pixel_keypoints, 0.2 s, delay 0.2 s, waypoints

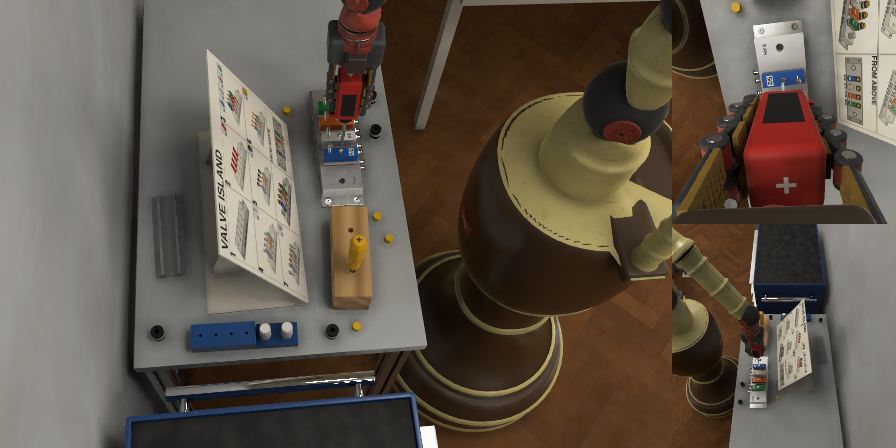R 21 -229 1287, -7 46 88, -100 -1 -8, 41. Base. Camera 1280, 7 -46 -89

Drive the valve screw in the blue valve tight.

R517261517524325515497324516 B500500500
